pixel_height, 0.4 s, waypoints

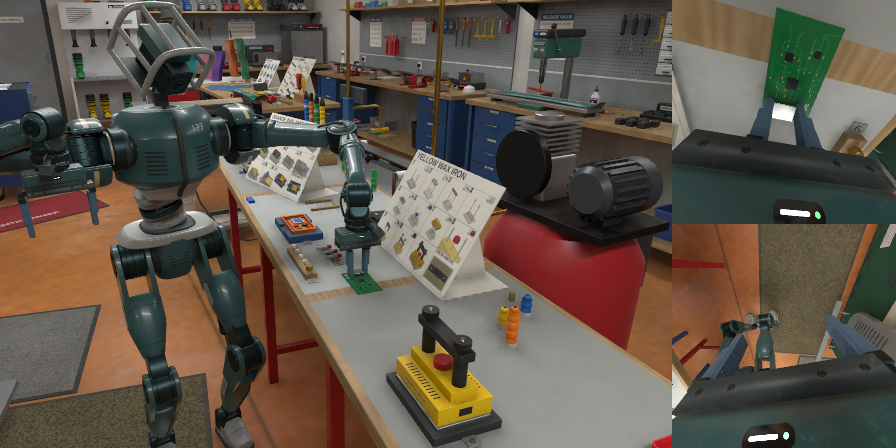R -572 390 1031, 0 100 0, -82 0 -57, 110. L 51 607 1247, 0 100 1, -94 0 -34, 29. Base. Camera 622, 0 36 93, 100 1 0

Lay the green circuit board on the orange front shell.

R063224232 L350251058500505500471
